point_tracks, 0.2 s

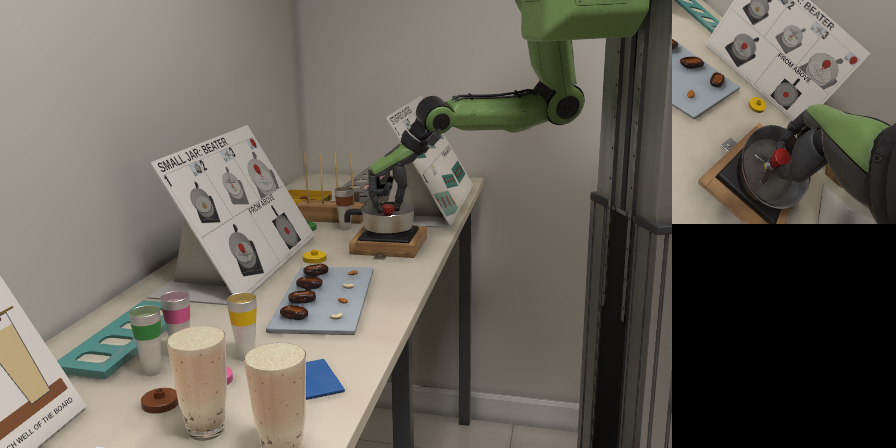R 113 -40 1593, 4 96 28, -99 0 14, 10, tips 6 28 125, 23 63 126, 6 44 73, -10 41 65. Base. Camera 510, -5 -96 -28
0: (385.1, 151.1, 1.559)
1: (393.3, 204.9, 1.591)
2: (379.4, 205.0, 1.595)
3: (0.006, 0.028, 0.125)
4: (0.023, 0.063, 0.126)
5: (0.006, 0.044, 0.073)
6: (-0.010, 0.041, 0.065)
base: (0.000, 0.000, 0.000)

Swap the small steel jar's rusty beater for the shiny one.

0: (385.1, 150.9, 1.559)
1: (391.0, 204.8, 1.591)
2: (381.9, 204.9, 1.594)
3: (0.017, 0.034, 0.123)
4: (0.016, 0.058, 0.124)
6: (-0.010, 0.041, 0.064)
